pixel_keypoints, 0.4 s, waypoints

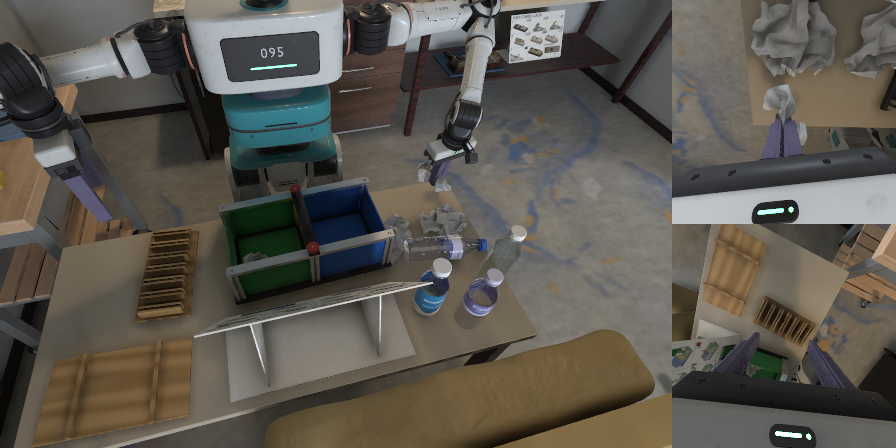R -457 -52 715, -1 62 79, -48 -69 54, 90. L 298 -132 1117, -7 51 86, -91 32 -26, 2. Base. Camera 1616, 1 -62 -79

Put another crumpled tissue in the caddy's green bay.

R229387500 L600371421583417429592413430 B500500500
